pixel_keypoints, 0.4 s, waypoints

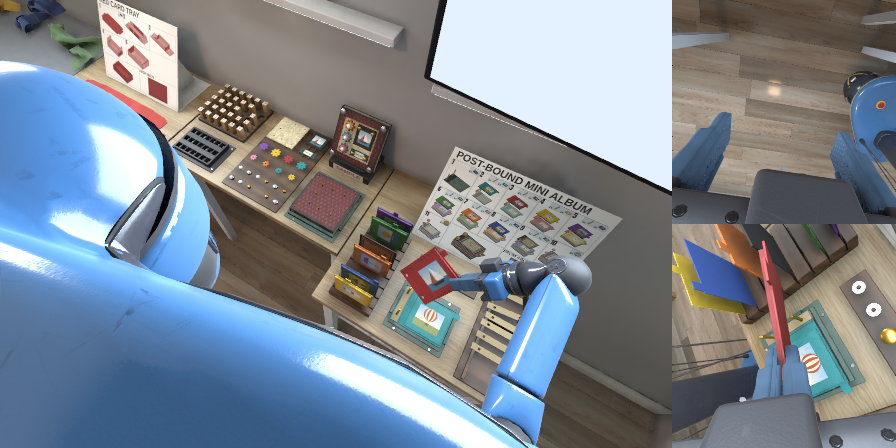R 286 139 766, -59 20 78, 71 -34 62, 5. L -467 -93 887, 0 47 88, 84 47 -25, 94. Base. Camera 938, 0 -47 -88

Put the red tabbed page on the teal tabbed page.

R676630528618616506621614504 L306405500 B500500500
